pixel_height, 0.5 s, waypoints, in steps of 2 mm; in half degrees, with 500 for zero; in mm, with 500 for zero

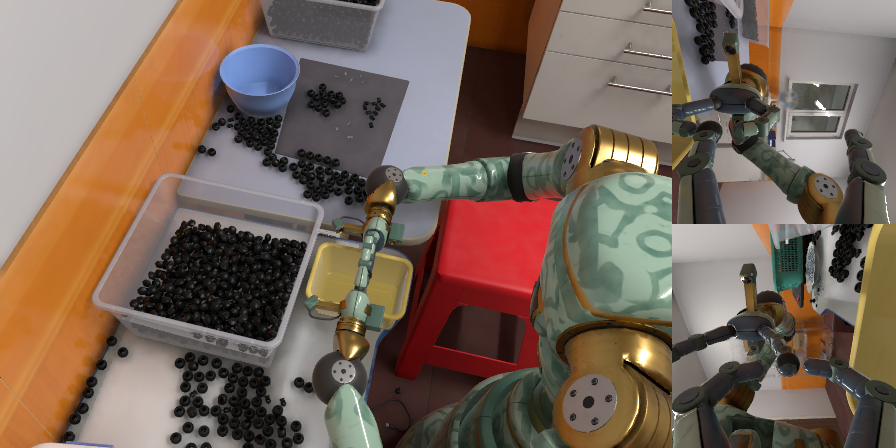R 64 761 498, -22 0 -98, -1 100 0, 24, tips 0 -18 84, 0 17 85. L 63 714 497, 22 -10 97, -3 -99 -10, 83, tips 0 49 97, 0 -50 97. Camera 1604, 2 79 61, 100 -3 0

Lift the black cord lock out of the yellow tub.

R370252424508502498490t500504500i500495500 L367257445499500498500t500496500i500501500
